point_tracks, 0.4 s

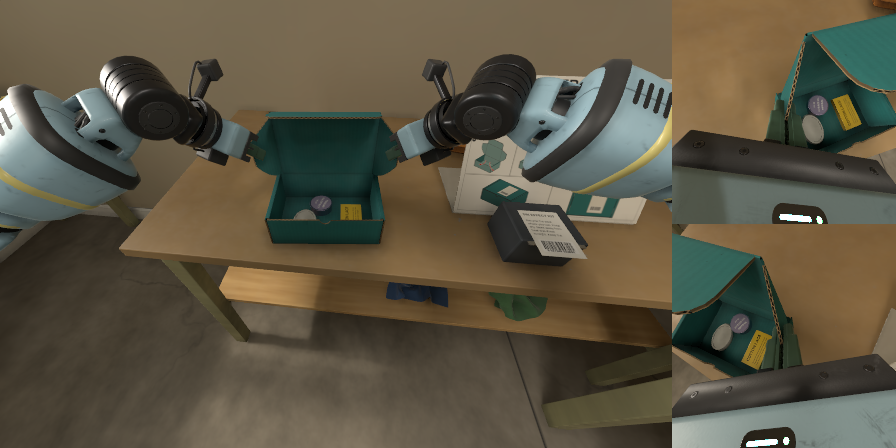R 116 -141 494, -35 4 94, 84 -42 34, 2. L -157 -142 494, 34 3 94, 86 40 -32, 2. Base. Head 0 48. Camera 439, 0 -67 -74
0: (438.0, 128.0, 0.382)
1: (389.1, 154.0, 0.490)
2: (397.6, 150.4, 0.497)
10: (206.5, 128.1, 0.381)
11: (260.4, 153.5, 0.491)
12: (252.0, 150.1, 0.498)
base: (0.000, 0.000, 0.000)
head: (0.001, 0.836)

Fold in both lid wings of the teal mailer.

0: (402.2, 134.5, 0.369)
1: (376.3, 154.7, 0.488)
2: (386.3, 154.0, 0.489)
10: (241.5, 135.1, 0.370)
11: (272.6, 154.6, 0.489)
12: (262.6, 154.1, 0.490)
